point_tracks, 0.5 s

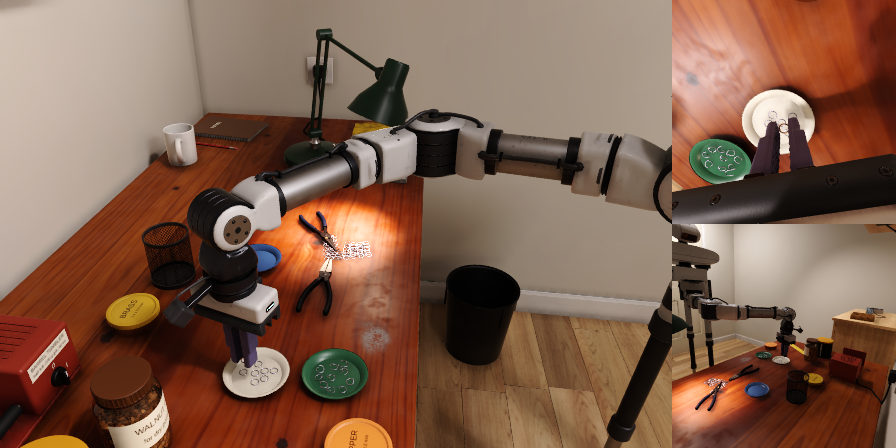R -132 187 752, 3 86 51, -89 -20 40, 12. Camera 596, 0 -86 -51
0: (232.0, 286.6, 0.691)
1: (252.1, 356.9, 0.746)
2: (233.9, 350.2, 0.759)

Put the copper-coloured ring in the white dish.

0: (234.3, 305.8, 0.706)
1: (252.8, 372.9, 0.762)
2: (237.0, 366.9, 0.773)
